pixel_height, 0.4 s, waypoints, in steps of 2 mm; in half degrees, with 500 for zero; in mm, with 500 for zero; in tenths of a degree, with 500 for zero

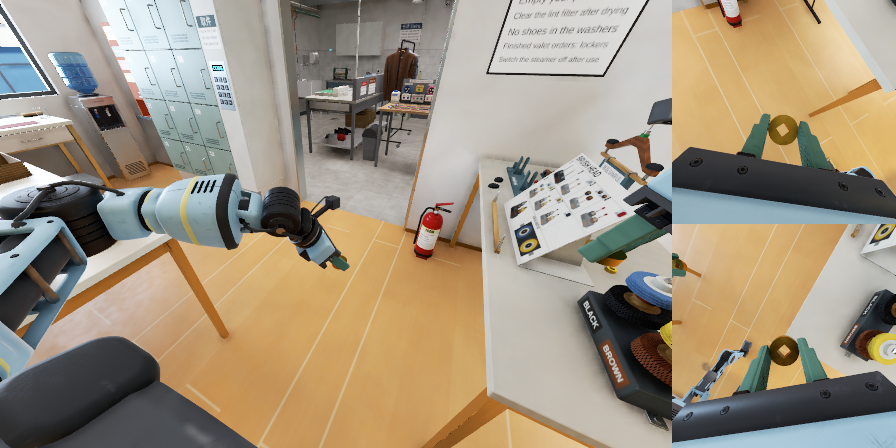R 343 192 209, -7 96 26, 96 0 27, 37. L 9 397 391, 52 82 23, 40 0 -91, 37. Base. Camera 1327, 0 60 80, 100 0 0

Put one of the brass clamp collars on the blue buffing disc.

R605246567500500500488 L339258464500500500488 B492495503
